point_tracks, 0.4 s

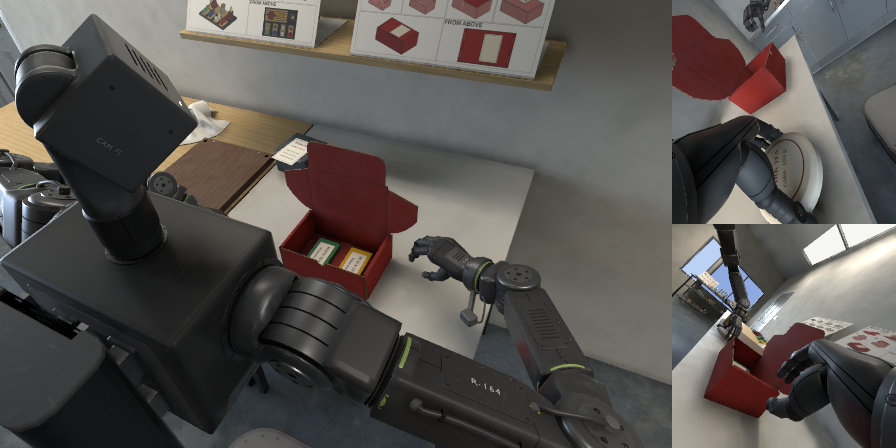R 166 82 889, -37 26 89, -57 -82 0, 27, tips 13 19 105, 17 59 106, 3 59 105, -10 60 102, -23 62 92. L -295 52 1143, 11 72 68, -99 1 15, 81, tips 13 20 98, 18 -89 104, 3 -90 104, -10 -86 103, -23 -85 87. Base. Camera 817, -8 -72 -69
0: (457.1, 252.4, 0.782)
1: (426.4, 274.6, 0.889)
2: (412.7, 254.7, 0.889)
3: (0.013, 0.019, 0.105)
4: (0.017, 0.059, 0.106)
5: (0.003, 0.059, 0.105)
6: (-0.010, 0.060, 0.102)
7: (-0.023, 0.062, 0.092)
10: (203.1, 208.1, 1.062)
11: (199.1, 243.7, 1.151)
12: (237.0, 243.5, 1.136)
13: (0.013, 0.020, 0.098)
14: (0.018, -0.089, 0.104)
15: (0.003, -0.090, 0.104)
16: (-0.010, -0.086, 0.103)
17: (-0.023, -0.085, 0.087)
base: (0.000, 0.000, 0.000)

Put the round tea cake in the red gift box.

0: (457.2, 252.9, 0.781)
1: (426.5, 275.0, 0.888)
2: (412.8, 255.0, 0.888)
10: (200.1, 200.0, 1.044)
11: (196.2, 236.8, 1.133)
12: (234.7, 236.6, 1.118)
13: (0.014, 0.014, 0.100)
14: (0.017, -0.082, 0.106)
15: (0.003, -0.089, 0.104)
16: (-0.010, -0.085, 0.103)
17: (-0.023, -0.086, 0.087)
